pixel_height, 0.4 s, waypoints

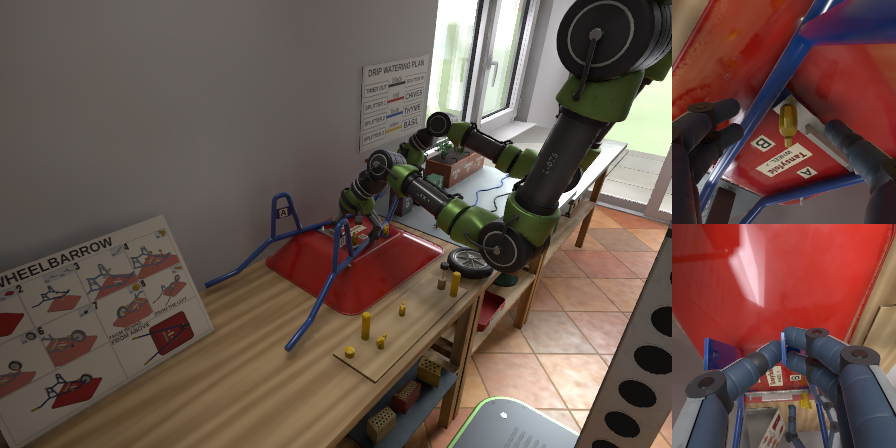R 204 555 1229, -24 93 -28, 75 0 -66, 0, tips 0 -7 144, 12 7 146, -12 6 146. L 61 593 1019, 2 98 20, -100 1 6, 68, tips 0 43 146, 12 -43 147, -12 -41 147. Base. Camera 730, 0 48 88, 100 -1 0

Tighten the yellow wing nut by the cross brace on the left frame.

R399190175500500500501t500527483i500475485m500477487 L360234139478500502503t500501500i500500500m500498500 B500500500
